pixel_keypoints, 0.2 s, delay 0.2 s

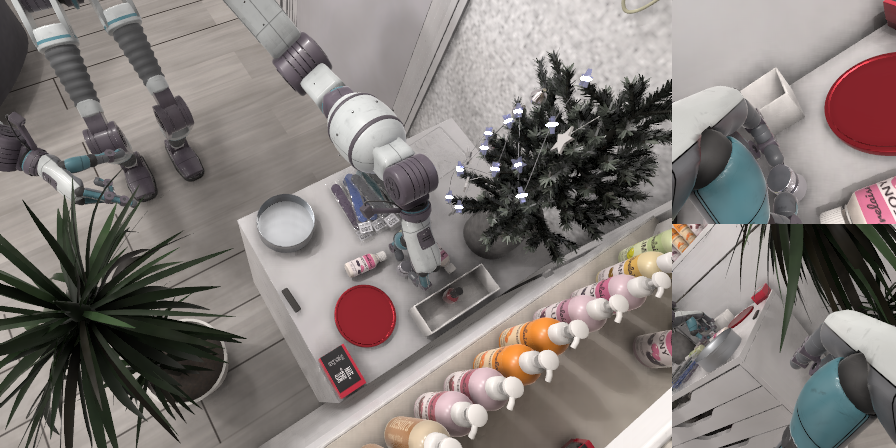R -506 -108 989, 83 -14 55, 36 87 -32, 85, tips 21 -14 152, 22 128 153, 8 55 93. L 166 102 975, -11 39 91, -55 -79 27, 18, tips 25 -31 133, 27 -82 135, 9 -56 79. Camera 932, 11 -39 -91

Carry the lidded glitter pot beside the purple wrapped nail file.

R229437500284402501292461499t500500500i500501500m500500500 L584538500565555499573571501t500495500i499504500m500501514
